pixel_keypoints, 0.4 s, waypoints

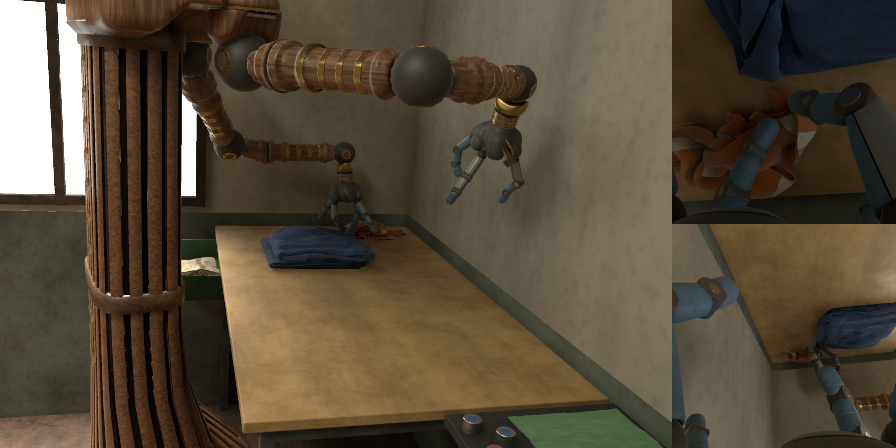R 366 -103 1598, -15 76 64, -73 -52 45, 112, tips 0 -66 179, 144 0 159, 0 66 179, -146 0 158. L 41 14 2369, 4 96 27, -74 21 -64, 20, tips 0 19 179, 146 0 158, 0 -20 179, -146 0 157. Base. Camera 1484, 7 -96 -26

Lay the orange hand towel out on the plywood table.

R657379500665459499620418501t500500500i503500498m500500500r500500500 L508467501504515500514510503t500501500i500500500m500500500r500500500 B500500500
